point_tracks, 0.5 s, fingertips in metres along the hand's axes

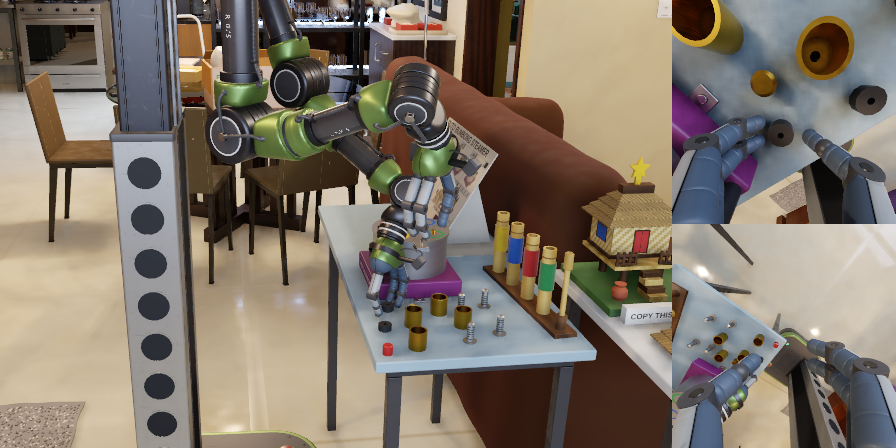R 159 -1 1294, -2 94 34, -64 25 -73, 50, tips 0 -34 145, 12 33 147, -12 33 147. L 107 171 1653, 0 93 36, -59 29 -75, 40, tips 0 29 145, 12 -29 147, -12 -28 146. Base. Camera 1501, 1 -94 -34
0: (434.7, 152.8, 1.253)
1: (441.6, 217.5, 1.319)
2: (418.6, 228.1, 1.269)
3 thumb: (0.000, -0.034, 0.145)
4 index: (0.012, 0.033, 0.147)
5 middle: (-0.012, 0.033, 0.147)
10: (386.5, 251.4, 1.609)
11: (377.4, 308.5, 1.631)
12: (392.9, 298.0, 1.676)
13 thumb: (0.000, 0.029, 0.145)
14 index: (0.012, -0.029, 0.147)
15 middle: (-0.012, -0.028, 0.146)
base: (0.000, 0.000, 0.000)

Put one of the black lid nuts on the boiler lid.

0: (434.9, 152.8, 1.253)
1: (441.8, 217.6, 1.319)
2: (418.8, 228.2, 1.269)
10: (387.0, 252.3, 1.609)
11: (379.8, 308.0, 1.636)
12: (391.4, 300.2, 1.670)
13 thumb: (0.000, 0.021, 0.145)
14 index: (0.012, -0.020, 0.147)
15 middle: (-0.012, -0.021, 0.146)
